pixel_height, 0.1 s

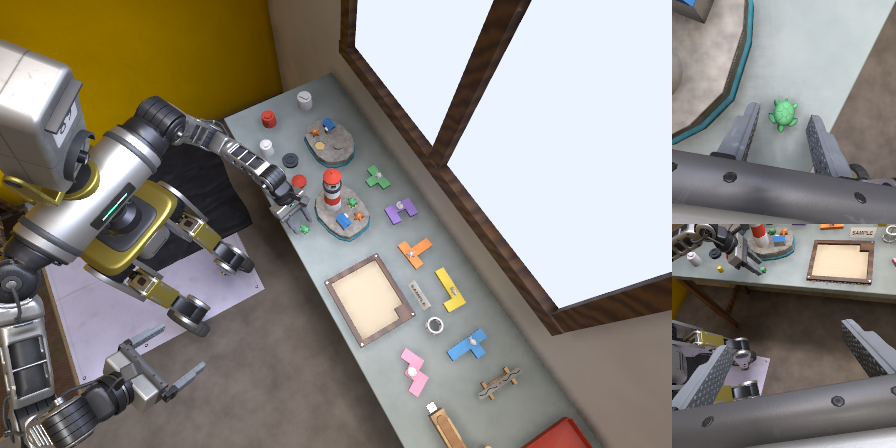R -318 815 62, 46 67 58, 78 0 -62, 110. L -106 1146 472, 35 88 -34, -70 0 -72, 48. Base. Camera 1175, 0 92 38, 100 0 0

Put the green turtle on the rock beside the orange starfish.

R177348360 L303226021500500500500 B500500500
